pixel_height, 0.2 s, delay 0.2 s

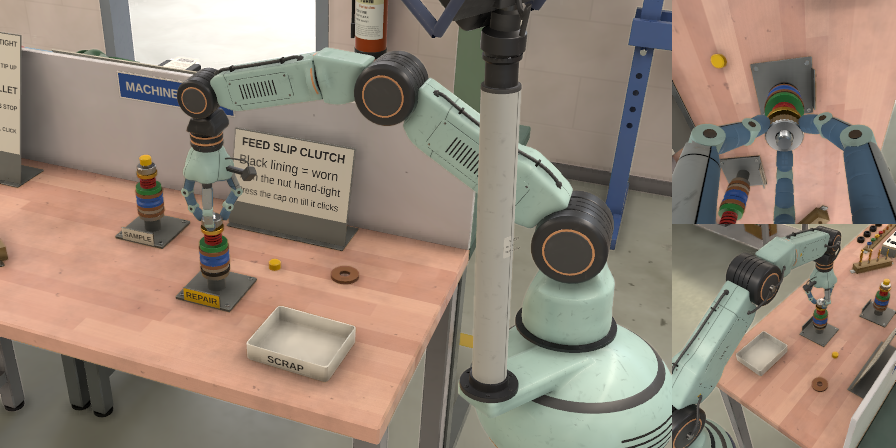R -229 832 1449, -1 100 0, -85 0 -53, 33, tips 0 -24 146, 22 13 147, -21 13 146. Base. Camera 1000, 0 50 86, 100 -1 0

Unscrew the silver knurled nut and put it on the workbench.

R211214172501396501485t500518492i479487489m520486489 B500500500
